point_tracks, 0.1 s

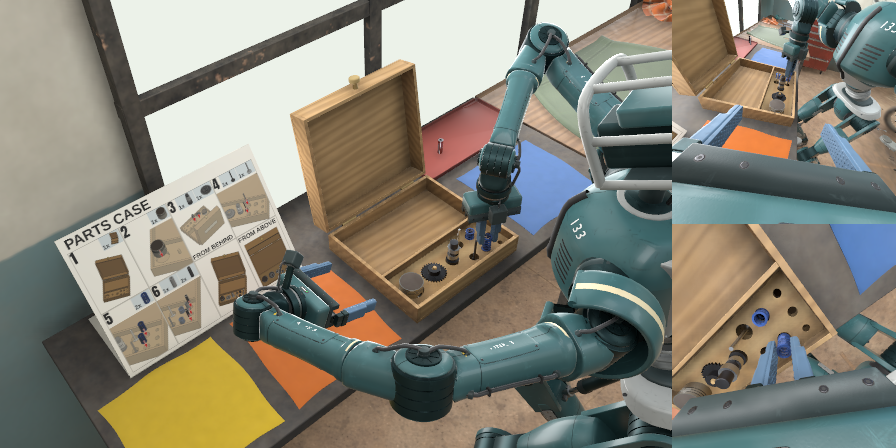R 325 26 1459, 6 72 69, 98 -18 10, 19. L 19 112 1219, 72 -17 67, 65 51 -57, 110. Base. Camera 1907, -5 -72 -69
0: (492.2, 193.2, 1.376)
1: (477.9, 236.8, 1.457)
2: (495.3, 233.4, 1.461)
10: (294.2, 302.2, 1.139)
11: (370.0, 306.4, 1.182)
12: (322.4, 265.7, 1.256)
base: (0.000, 0.000, 0.000)

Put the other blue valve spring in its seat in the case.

0: (492.0, 194.0, 1.378)
1: (479.8, 237.1, 1.459)
2: (493.1, 234.5, 1.462)
10: (294.2, 302.3, 1.139)
11: (370.0, 306.4, 1.182)
12: (322.4, 265.7, 1.256)
